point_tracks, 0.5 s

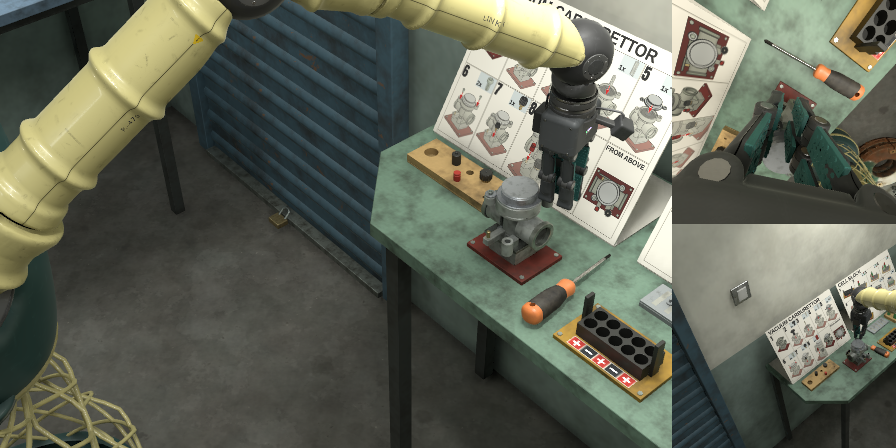R 329 -50 1430, 4 76 65, -60 54 -59, 14. Camera 1051, -5 -76 -65
0: (569.0, 120.8, 1.352)
1: (565.0, 182.6, 1.440)
2: (554.2, 194.6, 1.420)

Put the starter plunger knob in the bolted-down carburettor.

0: (563.5, 148.4, 1.292)
1: (547.7, 200.4, 1.400)
2: (562.2, 235.6, 1.341)
